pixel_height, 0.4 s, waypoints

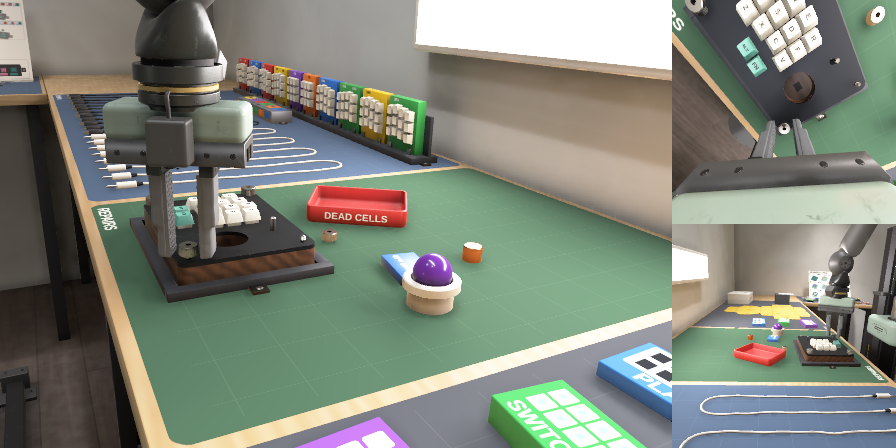R -124 191 479, 0 100 0, 100 0 -1, 24. Base. Camera 235, 1 34 94, 100 -3 0

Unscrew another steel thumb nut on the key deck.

R187240044500546500500 B500500500
